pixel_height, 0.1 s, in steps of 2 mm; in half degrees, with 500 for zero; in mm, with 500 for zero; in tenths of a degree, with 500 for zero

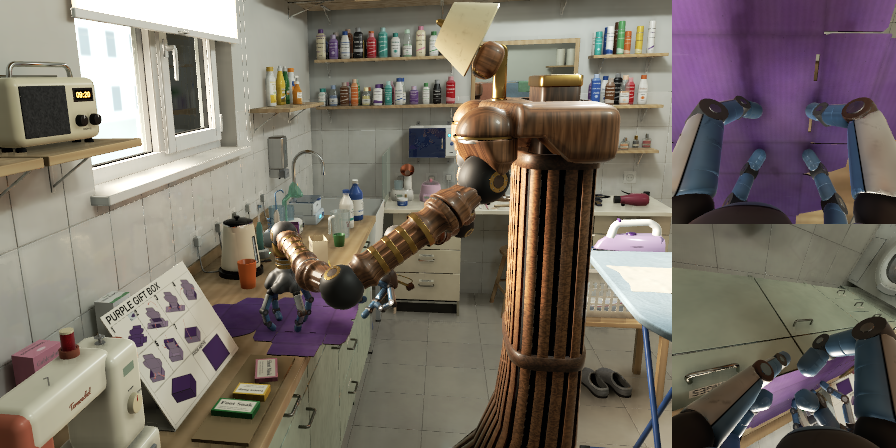R 77 755 1858, -41 81 -42, -56 -59 -58, 14, tips 0 0 179, 34 0 132, 0 34 132, -34 0 132. L -170 730 1747, 0 100 0, 59 0 -81, 89, tips 0 54 179, 55 0 178, 1 -54 178, -55 1 178. Base. Camera 1631, -1 23 97, 100 3 0

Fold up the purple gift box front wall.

R359315435500500500499i499500500m500500500r500500500 L287324444500500499503t500501500i501500502m498498502r500497502 B500500500
